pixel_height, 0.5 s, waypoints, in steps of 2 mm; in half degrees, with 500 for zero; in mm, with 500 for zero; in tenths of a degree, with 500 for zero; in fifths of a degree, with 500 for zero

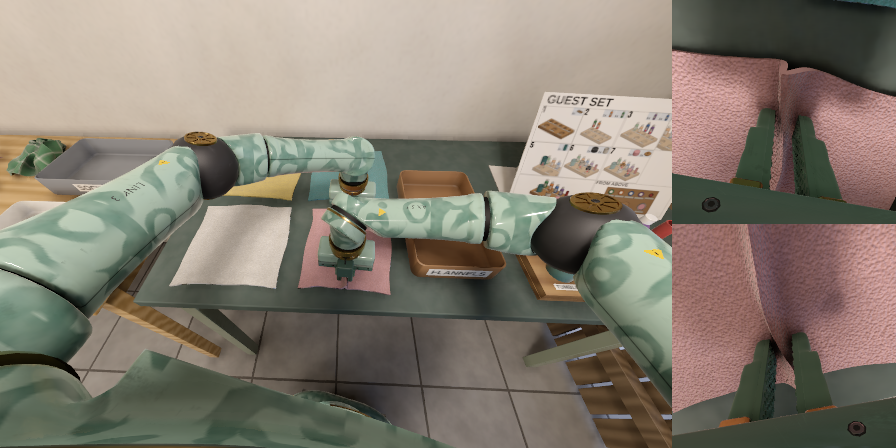R 21 519 258, 0 100 -1, 99 0 -11, 14. L 41 519 434, 0 100 1, 100 0 -10, 15. Base. Head 14 52. Camera 1355, 0 78 62, 100 0 0

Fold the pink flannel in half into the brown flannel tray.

R344274417500500500494 L349217416500500500491 B500500500
